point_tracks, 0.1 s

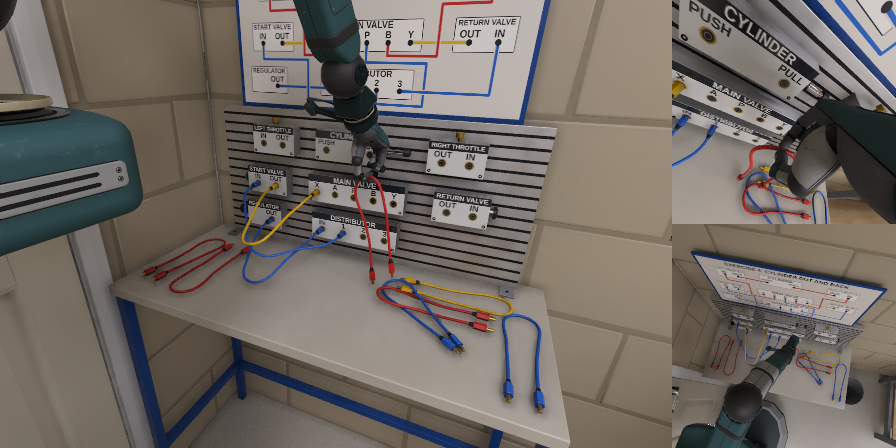R 66 -89 760, -7 92 40, 69 -25 69, 0, tips 18 36 106, 19 52 108, 7 45 63. Camera 466, 2 -92 -39
0: (372.7, 122.4, 0.712)
1: (363.6, 181.7, 0.753)
2: (369.5, 180.1, 0.767)
3: (0.018, 0.036, 0.106)
4: (0.019, 0.052, 0.108)
5: (0.007, 0.045, 0.063)

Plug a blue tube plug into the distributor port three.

0: (362.8, 120.4, 0.675)
1: (357.1, 183.6, 0.713)
2: (363.0, 181.7, 0.727)
3: (0.019, 0.047, 0.100)
4: (0.022, 0.042, 0.102)
